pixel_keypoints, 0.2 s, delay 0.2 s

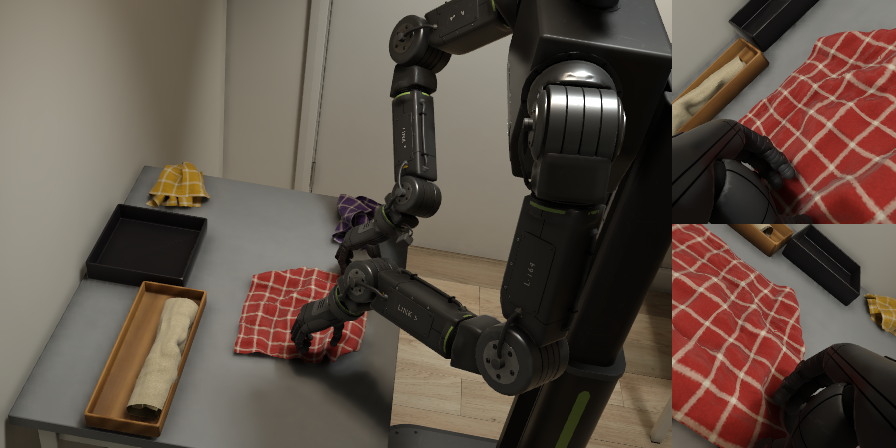R 44 92 1606, -2 83 56, -98 -13 16, 30, tips 12 18 105, 18 60 105, 3 61 105, -11 61 102, -24 63 92. L -26 201 1456, 5 75 66, 98 10 -19, 31, tips 13 -18 104, 18 -61 105, 3 -61 105, -11 -61 102, -23 -63 92. Base. Camera 1111, 11 -77 -63

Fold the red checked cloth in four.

R514479487522560489493553488t500496500i500504500m500504500r500504500l500505500 L479583490493659493461651491t500504500i500497500m500497500r500497500l500496500
